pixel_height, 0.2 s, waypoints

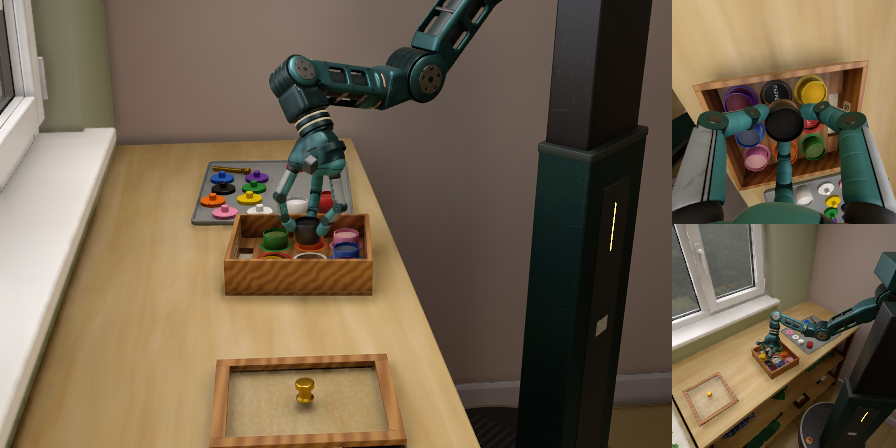R -48 602 1493, -15 98 -12, -80 -5 60, 41, tips 0 -28 152, 25 15 152, -25 15 152. Base. Camera 710, 0 37 93, 100 0 0

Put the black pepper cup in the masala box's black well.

R308247069500493500485t500509497i486494495m514493495 B498500500
